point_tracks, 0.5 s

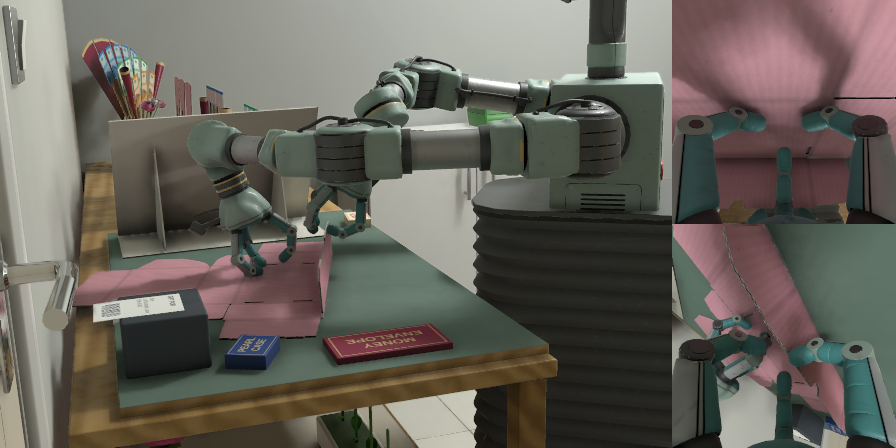R -28 16 1503, -45 87 22, 42 42 -81, 34, tips 0 -30 133, 12 7 125, -26 15 132. L -119 78 1524, 39 90 21, -43 -2 90, 43, tips 0 30 132, 25 -15 132, -26 -15 133. Base. Camera 439, -4 -97 -23
0: (349.6, 172.3, 1.477)
1: (313.0, 225.7, 1.525)
2: (325.1, 238.6, 1.481)
3: (0.000, -0.030, 0.133)
4: (0.012, 0.007, 0.125)
5: (-0.026, 0.015, 0.132)
10: (240.8, 206.4, 1.499)
11: (262.1, 265.6, 1.552)
12: (274.9, 267.9, 1.495)
13: (0.000, 0.030, 0.132)
14: (0.025, -0.015, 0.132)
15: (-0.026, -0.015, 0.133)
base: (0.000, 0.000, 0.000)

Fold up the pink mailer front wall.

0: (310.8, 188.3, 1.486)
1: (283.2, 244.2, 1.541)
2: (298.6, 258.6, 1.485)
4: (0.031, 0.018, 0.137)
10: (241.1, 215.4, 1.502)
11: (262.9, 274.0, 1.558)
12: (277.4, 276.2, 1.492)
13: (0.000, 0.037, 0.137)
14: (0.033, -0.015, 0.136)
15: (-0.027, -0.015, 0.133)
